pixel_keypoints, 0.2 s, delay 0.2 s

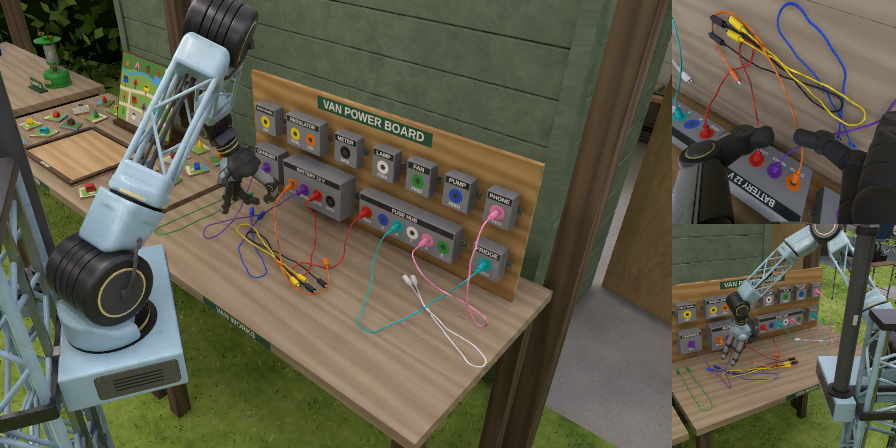R -208 -62 1639, 43 76 49, -81 9 57, 22, tips 0 -24 158, 30 124 158, 0 22 160, -30 125 157. Base. Camera 985, 1 -84 -54

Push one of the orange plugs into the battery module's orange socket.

R400397557427445541420448541t500500500i500502498m500499500 B500500500
